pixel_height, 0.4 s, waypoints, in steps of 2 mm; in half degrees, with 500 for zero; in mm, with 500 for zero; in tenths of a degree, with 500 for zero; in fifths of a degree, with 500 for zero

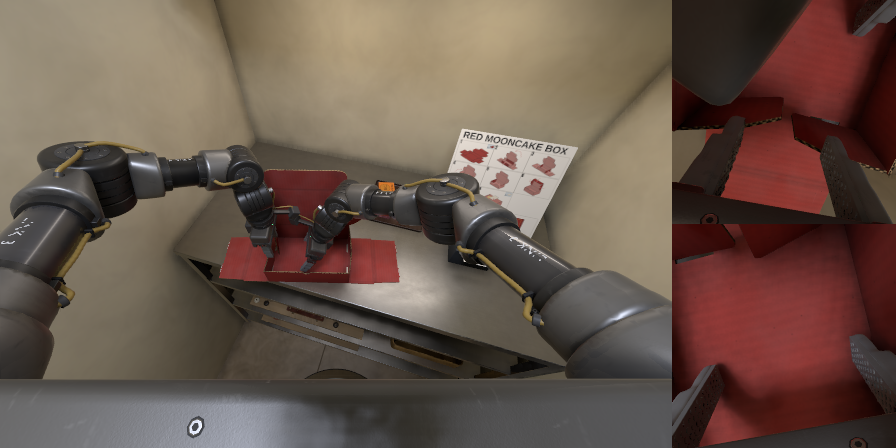R -95 724 407, -42 91 2, 3 0 100, 96. L -191 660 402, 0 100 1, -2 1 -100, 58. Base. Head 0 54. Camera 1592, 0 81 58, 100 0 0

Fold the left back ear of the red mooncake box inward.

R316247461499500498463 L271245460499500500501 B500500500 E501499
